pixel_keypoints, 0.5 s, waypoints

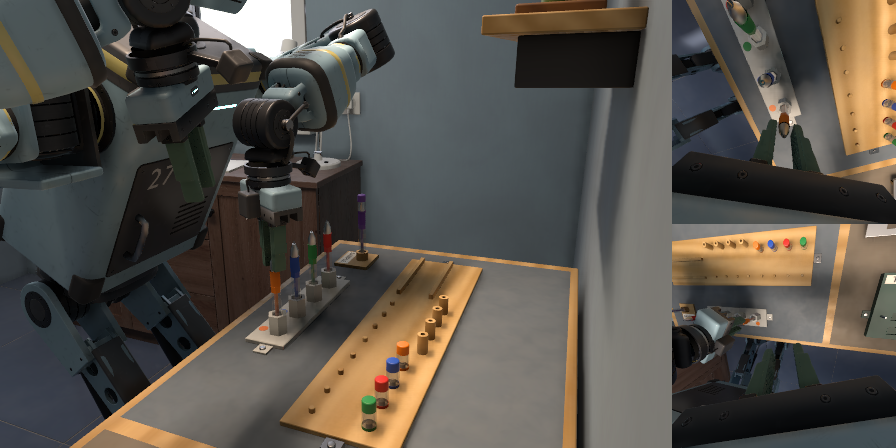R -157 -46 607, 12 86 50, -15 51 -84, 26. L -95 56 814, 2 95 30, 55 24 -80, 21. Base. Camera 414, -2 -95 -30

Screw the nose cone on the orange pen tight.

R334284500 L433439500437556508438549492
